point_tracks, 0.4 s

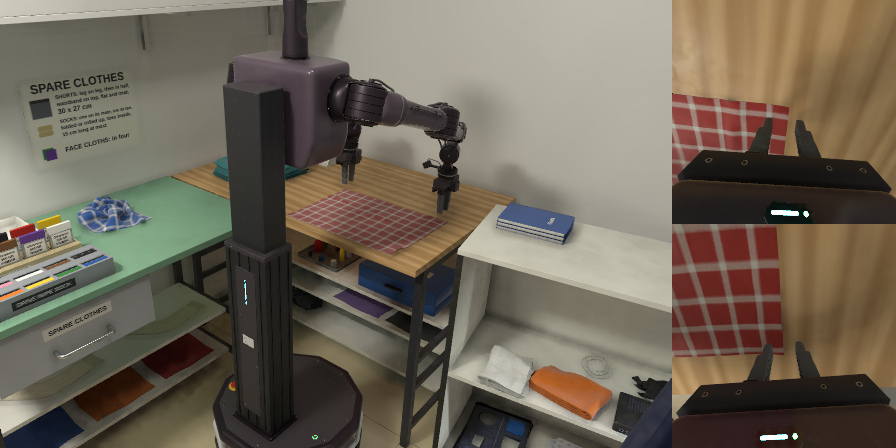R 384 -56 2010, -4 91 42, 62 -31 72, 32. L 48 -178 2247, -3 91 42, 62 -31 72, 32. Base. Camera 1661, 2 -90 -43
0: (445.8, 175.9, 1.959)
1: (438.2, 209.5, 1.991)
2: (445.2, 205.3, 2.029)
10: (348.3, 149.9, 2.197)
11: (350.8, 177.0, 2.266)
12: (343.0, 180.3, 2.228)
base: (0.000, 0.000, 0.000)

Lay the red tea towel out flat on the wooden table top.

0: (445.9, 178.4, 1.961)
1: (438.8, 211.8, 1.993)
2: (445.4, 207.9, 2.028)
10: (348.6, 152.0, 2.201)
11: (350.9, 179.1, 2.269)
12: (343.6, 182.1, 2.234)
